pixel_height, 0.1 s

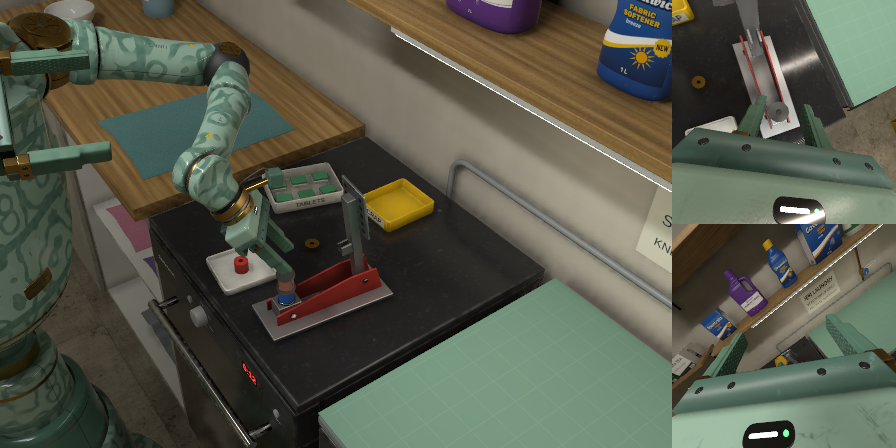R -246 365 634, 92 8 39, 34 37 -87, 110. L -81 819 917, 58 81 1, -1 2 -100, 48. Base. Camera 973, 1 63 78, 100 -1 0

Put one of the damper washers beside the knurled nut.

R087104608 L283258147500500500500 B500500500
